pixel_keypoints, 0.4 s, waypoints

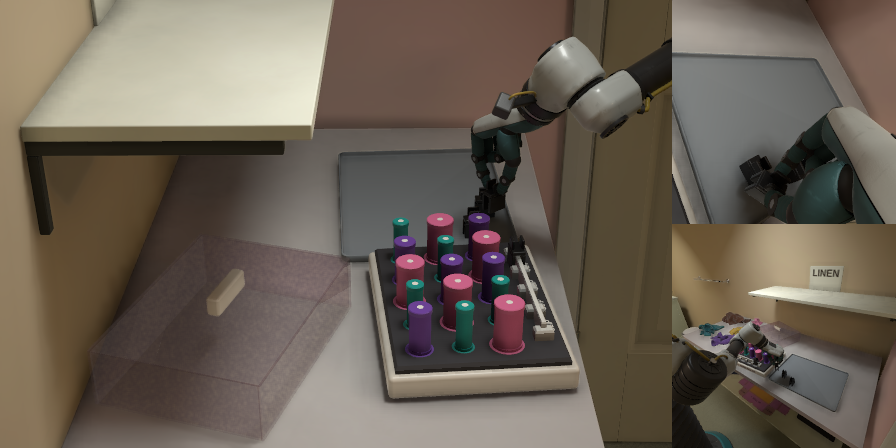R 229 -61 1621, 2 88 48, -64 -35 68, 5, tips 15 32 124, 16 60 125, 6 45 64, -10 42 56, -22 42 51. Base. Camera 826, -3 -88 -47

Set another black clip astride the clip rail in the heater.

R682326412685452418670449412t501511497i501490497m500500500r500500500l500500500 B500500500
